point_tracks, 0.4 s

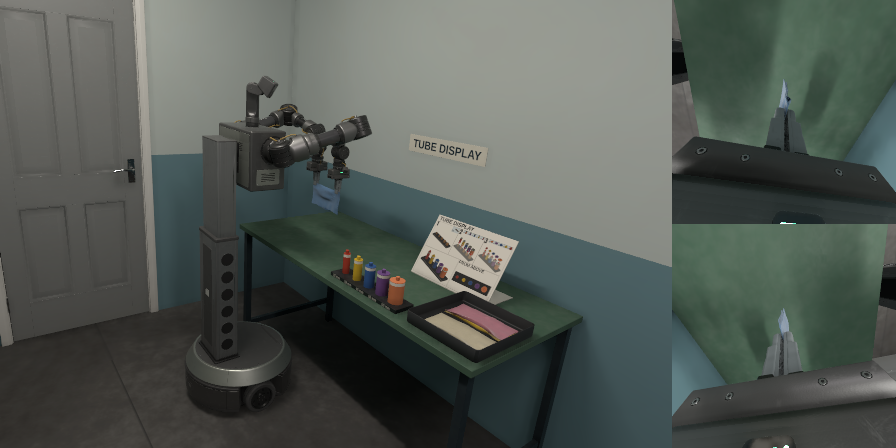R 7 -170 2427, -7 95 29, -82 11 -56, 2. L -112 -230 2588, -7 95 30, 82 -12 56, 3. Base. Camera 1636, 7 -95 -30
0: (338.0, 168.0, 2.392)
1: (338.2, 190.4, 2.434)
2: (334.7, 190.8, 2.421)
10: (316.4, 160.7, 2.552)
11: (316.8, 181.8, 2.594)
12: (313.4, 182.1, 2.581)
base: (0.000, 0.000, 0.000)

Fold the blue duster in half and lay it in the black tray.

0: (338.2, 168.0, 2.390)
1: (338.1, 190.5, 2.431)
2: (335.0, 190.8, 2.420)
10: (316.5, 160.8, 2.551)
11: (317.1, 181.9, 2.594)
12: (313.3, 182.2, 2.580)
base: (0.000, 0.000, -0.131)
